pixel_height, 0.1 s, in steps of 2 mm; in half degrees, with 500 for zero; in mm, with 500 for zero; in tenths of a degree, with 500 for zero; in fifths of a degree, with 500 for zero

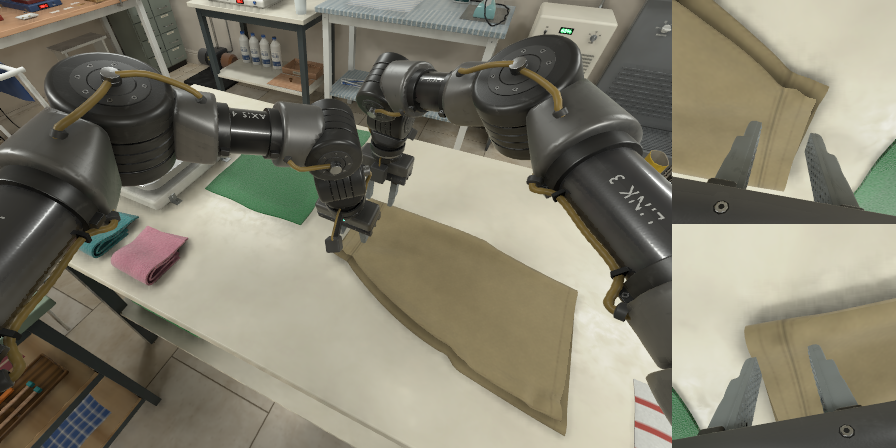R 105 517 554, 0 100 0, 88 0 -48, 44. L 37 514 440, 15 95 27, -88 0 48, 41. Base. Head -5 48. Camera 1439, 0 74 67, 100 0 0

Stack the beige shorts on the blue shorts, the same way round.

R379197459 L353232460 B500500500 E500500
